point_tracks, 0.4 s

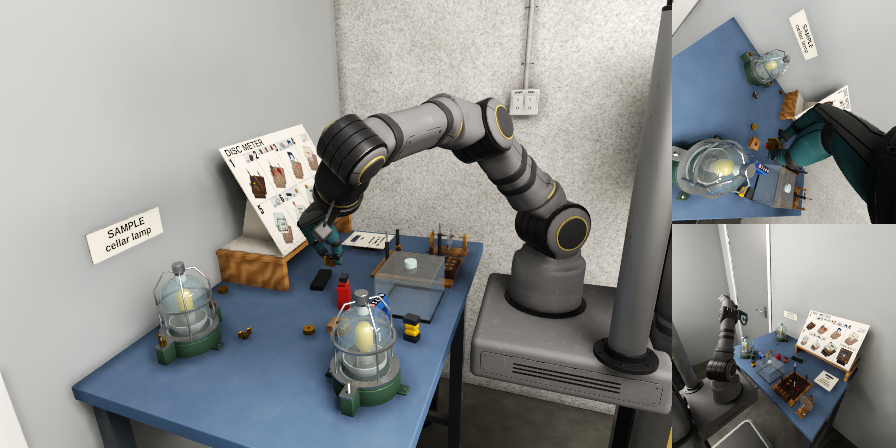R -7 48 683, 31 77 55, -72 -19 67, 2, tips 13 28 105, 14 49 106, 6 37 56. Base. Camera 532, -6 -94 -33
0: (302.3, 190.6, 0.617)
1: (335.8, 257.0, 0.676)
2: (325.2, 253.4, 0.691)
3: (0.013, 0.028, 0.105)
4: (0.014, 0.049, 0.106)
5: (0.006, 0.037, 0.056)
base: (0.000, 0.000, 0.000)

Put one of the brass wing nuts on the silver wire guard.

0: (313.1, 274.2, 0.599)
1: (340.3, 331.9, 0.667)
2: (328.5, 328.8, 0.676)
3: (0.014, 0.033, 0.104)
4: (0.014, 0.043, 0.104)
5: (0.006, 0.037, 0.057)
